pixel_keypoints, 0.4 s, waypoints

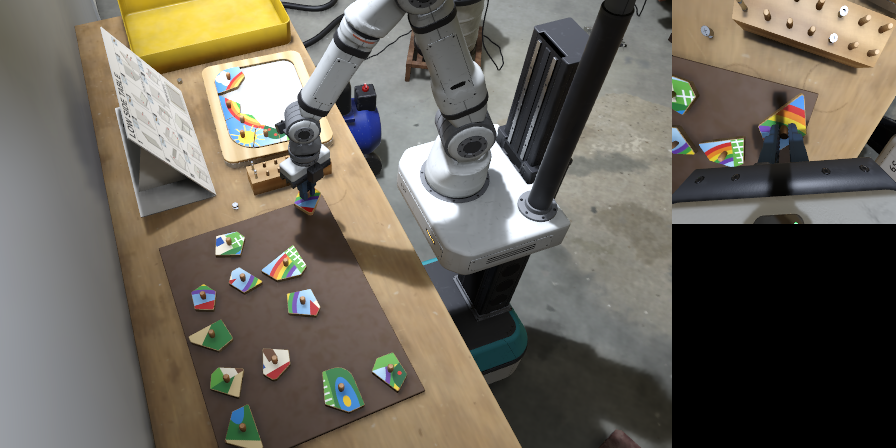R -68 -75 1451, 1 60 80, 74 -54 40, 11. Base. Camera 2078, -1 -60 -80

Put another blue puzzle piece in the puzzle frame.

R450344513451403513456396511
